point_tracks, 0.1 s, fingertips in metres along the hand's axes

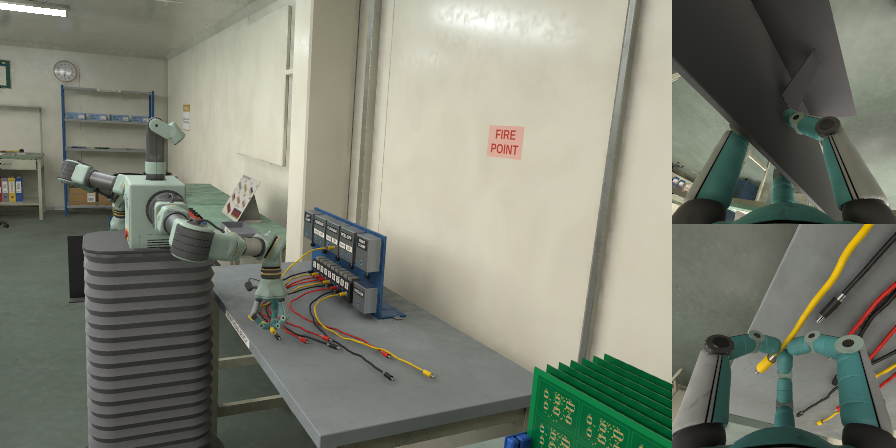R -186 303 1610, 0 100 7, 91 -3 42, 6, tips 0 -12 133, 10 7 132, -7 5 133. L -970 99 2508, -17 90 39, 40 43 -81, 0, tips 0 7 146, 5 -6 146, -4 -6 145. Base. Camera 650, 6 -98 -18
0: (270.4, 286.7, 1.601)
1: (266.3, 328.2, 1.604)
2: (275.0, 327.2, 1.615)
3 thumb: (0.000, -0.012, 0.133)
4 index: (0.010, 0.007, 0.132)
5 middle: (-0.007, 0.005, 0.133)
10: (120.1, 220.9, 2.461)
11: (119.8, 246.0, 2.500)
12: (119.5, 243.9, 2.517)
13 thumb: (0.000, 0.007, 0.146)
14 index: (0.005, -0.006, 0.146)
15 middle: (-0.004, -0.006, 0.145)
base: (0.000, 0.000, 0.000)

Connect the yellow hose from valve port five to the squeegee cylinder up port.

0: (270.9, 279.6, 1.624)
1: (268.7, 320.6, 1.628)
2: (274.9, 319.6, 1.639)
3 thumb: (0.000, -0.008, 0.131)
4 index: (0.007, 0.005, 0.130)
5 middle: (-0.002, 0.001, 0.129)
10: (120.1, 220.1, 2.460)
11: (120.4, 248.3, 2.476)
12: (119.0, 240.3, 2.539)
13 thumb: (0.000, -0.031, 0.114)
14 index: (-0.035, 0.020, 0.097)
15 middle: (0.034, 0.020, 0.099)
